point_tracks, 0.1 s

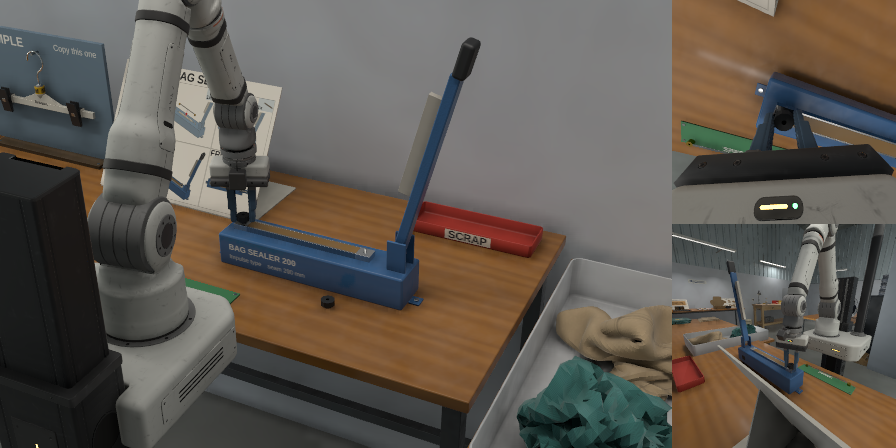R -185 -18 1878, 1 88 48, 100 1 -4, 26. Base. Camera 1803, -1 -87 -49
0: (238.3, 159.2, 1.820)
1: (230.7, 213.7, 1.879)
2: (253.6, 213.9, 1.877)
base: (0.000, 0.000, 0.000)

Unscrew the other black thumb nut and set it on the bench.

0: (238.3, 159.4, 1.819)
1: (233.3, 215.9, 1.870)
2: (250.7, 211.8, 1.885)
